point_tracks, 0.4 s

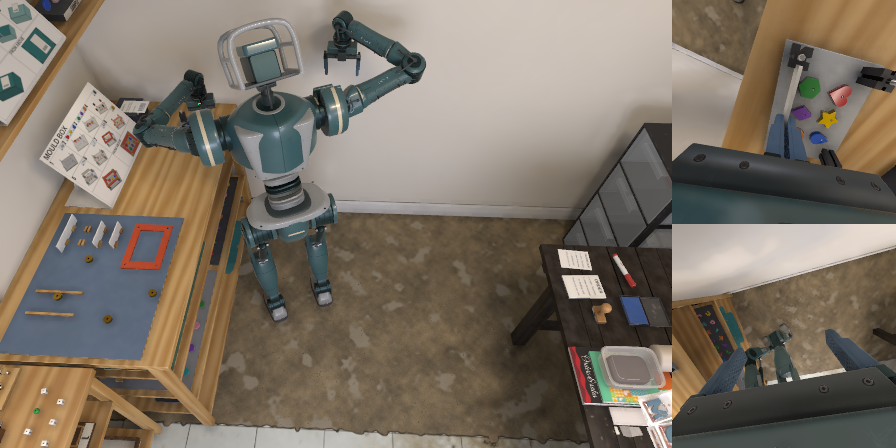R 23 -602 1813, -1 58 81, 100 5 -3, 110. L -556 -447 1968, 0 58 82, -98 14 -10, 3. Base. Camera 1402, 0 -59 -81
0: (341.4, 43.2, 1.715)
1: (324.4, 69.9, 1.815)
2: (357.3, 71.2, 1.811)
10: (198.4, 96.2, 1.870)
11: (202.6, 119.1, 1.967)
12: (207.9, 118.4, 1.969)
base: (0.000, 0.000, 0.000)

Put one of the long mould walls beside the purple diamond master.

10: (199.0, 98.3, 1.879)
11: (203.5, 120.9, 1.975)
12: (208.2, 120.4, 1.977)
